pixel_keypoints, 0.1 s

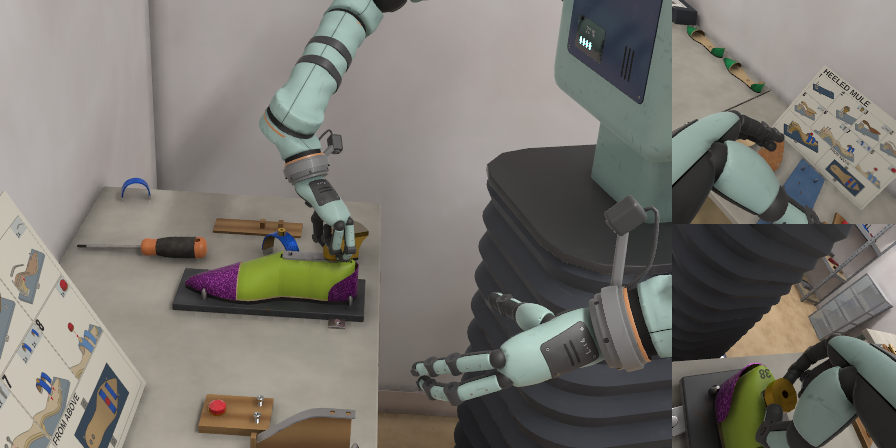R -6 46 1376, -4 88 48, 55 42 -72, 12, tips 15 22 91, 15 56 92, 5 37 54. L 105 93 801, -60 -5 80, 68 -56 47, 81, tips 13 10 103, 18 -89 104, 3 -89 105. Base. Camera 769, 5 -88 -47

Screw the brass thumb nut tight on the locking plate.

R498433501493540498496551503t500511496i502488495m500500500 L739701500 B500500500
